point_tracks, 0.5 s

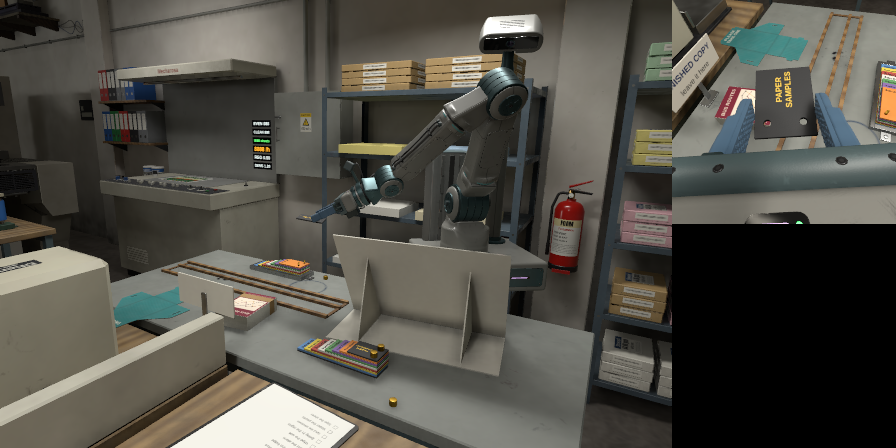R -51 -25 1254, -88 41 25, 17 -22 96, 57. Base. Camera 539, 1 -97 -23
0: (354.4, 196.6, 1.224)
1: (314.3, 217.2, 1.218)
2: (320.0, 211.8, 1.291)
base: (0.000, 0.000, 0.000)

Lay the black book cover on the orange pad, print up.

0: (336.4, 198.6, 1.343)
1: (301.7, 217.6, 1.363)
2: (310.3, 213.6, 1.422)
